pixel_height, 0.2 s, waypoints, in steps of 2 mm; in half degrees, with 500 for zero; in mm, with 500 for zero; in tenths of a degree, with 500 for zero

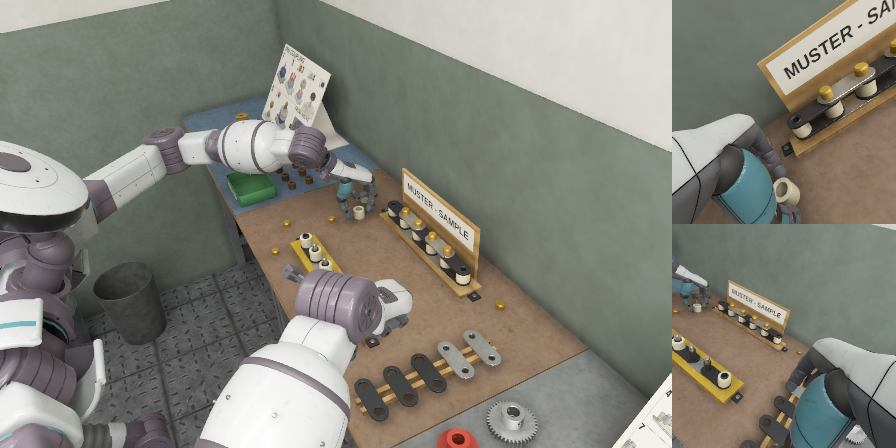R -5 668 605, -16 97 20, 77 0 63, 54, tips 22 7 153, 21 108 155, 9 54 93. L -18 818 1207, 1 100 0, -91 1 -42, 23, tips 21 -28 153, 22 -88 155, 9 -54 92. Base. Camera 1693, -6 58 81, 99 10 0

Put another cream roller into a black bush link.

R373334512500500500499t500500500m500500500 L358208437500500500489t500492500i501509500m500500500 B500500500
